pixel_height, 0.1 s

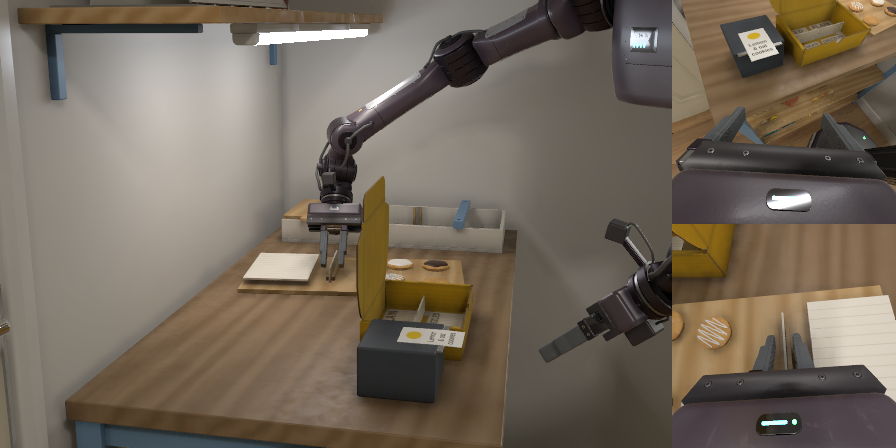R -9 466 1633, -6 79 -62, -99 1 10, 24. L 313 410 1049, -57 65 50, 67 2 74, 110. Base. Camera 509, 0 23 97, 100 0 0

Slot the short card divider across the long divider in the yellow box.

R331261039500500500500 L572339099500500500500 B500500500
